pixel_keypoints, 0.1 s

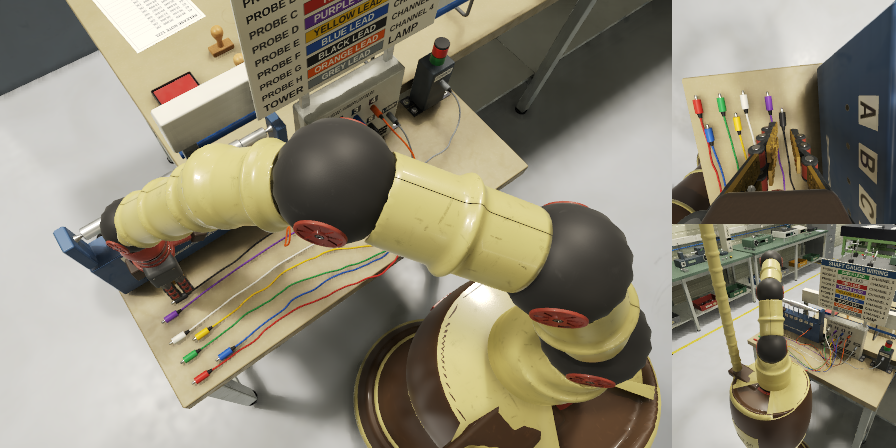R -319 121 936, -6 43 90, -54 -77 34, 19. Camera 986, 2 -40 -92

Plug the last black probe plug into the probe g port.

R327559508347603507339579507
